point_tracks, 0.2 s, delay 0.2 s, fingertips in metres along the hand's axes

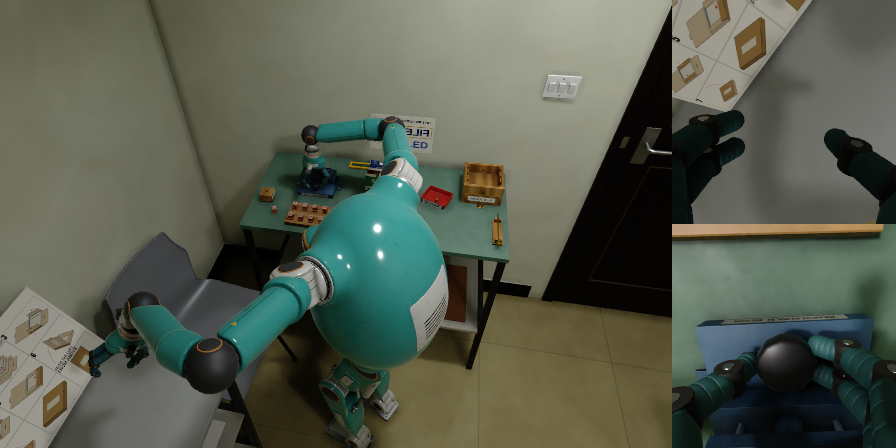R -82 -161 1882, 4 71 71, -98 -12 18, 35, tips 0 -26 145, 12 26 146, -12 26 147. L -543 348 1149, -50 70 51, 74 5 67, 60, tips 0 40 145, 12 -38 147, -12 -38 146. Base. Camera 1257, -4 -71 -70
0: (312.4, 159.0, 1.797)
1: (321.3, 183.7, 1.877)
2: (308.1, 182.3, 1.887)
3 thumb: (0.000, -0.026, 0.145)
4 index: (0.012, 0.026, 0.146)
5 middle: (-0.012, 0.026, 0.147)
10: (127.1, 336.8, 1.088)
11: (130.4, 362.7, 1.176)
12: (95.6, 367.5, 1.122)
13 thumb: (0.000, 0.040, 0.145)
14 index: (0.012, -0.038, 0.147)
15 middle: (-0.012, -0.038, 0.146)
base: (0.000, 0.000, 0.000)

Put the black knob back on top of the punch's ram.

0: (311.8, 151.1, 1.771)
1: (319.0, 176.3, 1.853)
2: (309.2, 175.3, 1.859)
3 thumb: (0.000, 0.000, 0.134)
4 index: (0.012, 0.006, 0.140)
5 middle: (-0.012, 0.005, 0.140)
10: (127.1, 336.8, 1.088)
11: (130.5, 362.6, 1.176)
12: (95.5, 367.6, 1.122)
15 middle: (-0.012, -0.037, 0.146)
